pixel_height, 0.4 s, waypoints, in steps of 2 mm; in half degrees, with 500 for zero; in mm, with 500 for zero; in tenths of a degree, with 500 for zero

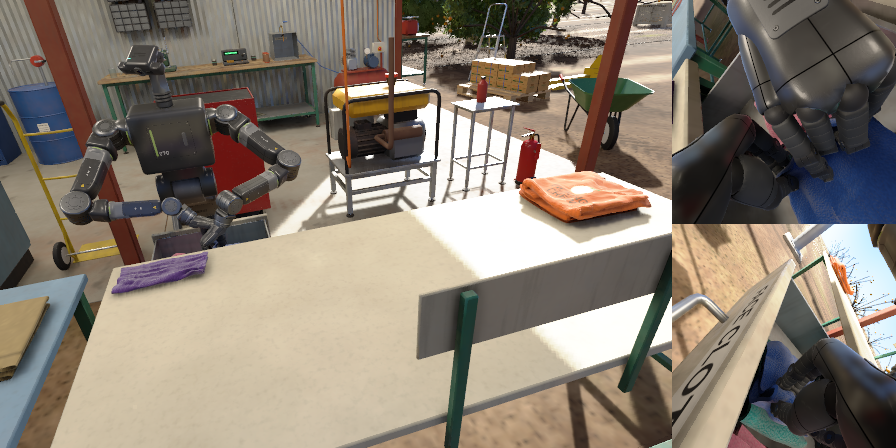R -508 798 1335, 23 94 -26, 95 -16 25, 0, tips 14 34 124, 21 48 125, 3 51 127, -13 49 123, -28 84 110. L -485 799 1247, 16 98 -10, 96 -13 25, 3, tips 15 -34 125, 22 -52 126, 4 -51 127, -12 -47 122, -28 -49 109. Base. Camera 1516, -3 48 88, 100 6 0

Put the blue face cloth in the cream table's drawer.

R214245359500500502499t507542476i497477488m502483490r501498499 L215257359500500502497t507454474i497526486m502516491r500500500l500500500 B500500500
